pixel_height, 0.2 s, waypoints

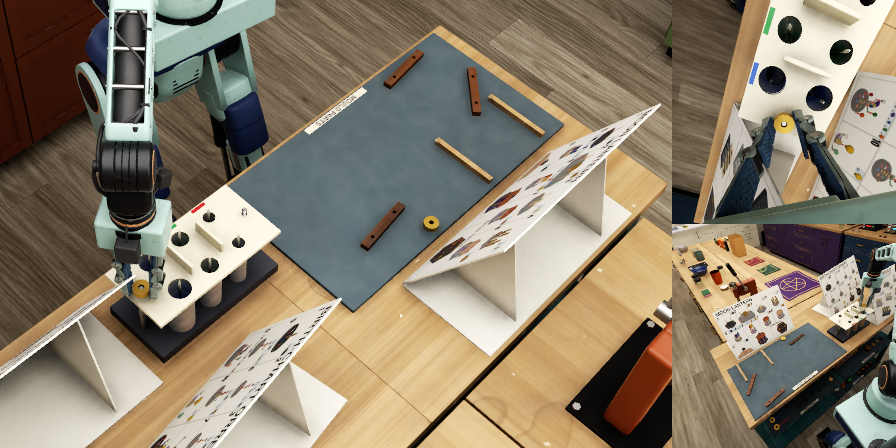R -171 1397 879, 0 100 0, 99 0 -12, 29. Base. Camera 1539, 7 81 58, 100 -9 0

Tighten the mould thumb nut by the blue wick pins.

R140282143500500500489 B500500500
